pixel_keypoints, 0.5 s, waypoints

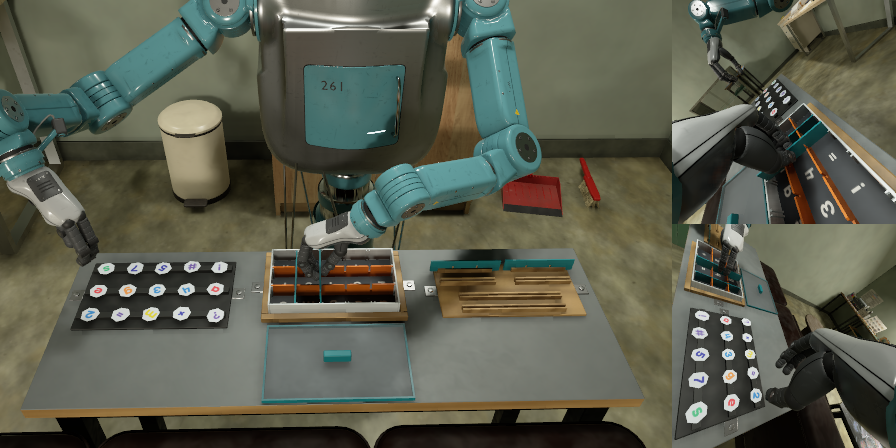R -406 37 932, -1 75 66, 73 46 -51, 33, tips 15 23 125, 24 70 125, 7 70 125. L -25 80 1036, -11 74 66, 99 7 9, 0, tips 16 -43 123, 21 -55 124, 5 -56 126. Base. Camera 784, 1 -75 -66

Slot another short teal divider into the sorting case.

R220444500235523499250545501t500500500i500499500m500500500 L496507513492581512480579512t501484493i499510496m500505498 B500500500
